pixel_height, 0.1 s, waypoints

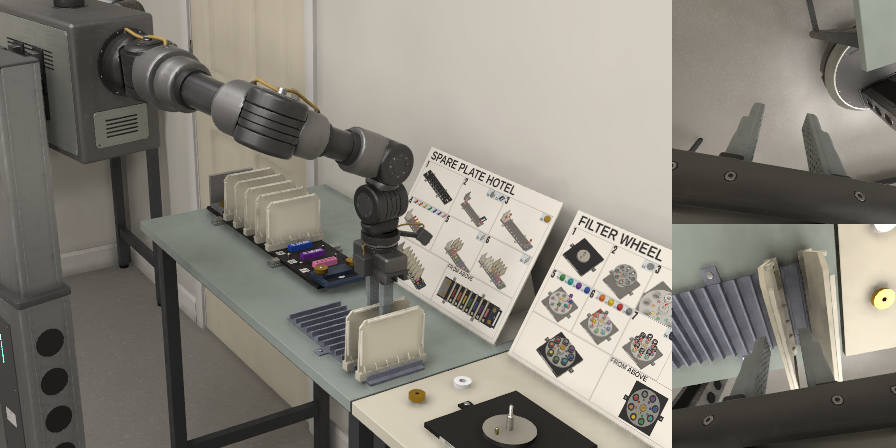R 78 834 1684, 0 100 0, 52 0 -86, 30. L -529 749 2572, 0 100 0, -3 0 -100, 40. Base. Camera 947, 0 37 93, 100 0 0

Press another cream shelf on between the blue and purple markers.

R378311106500500500470 L131126198500501500500 B500500500
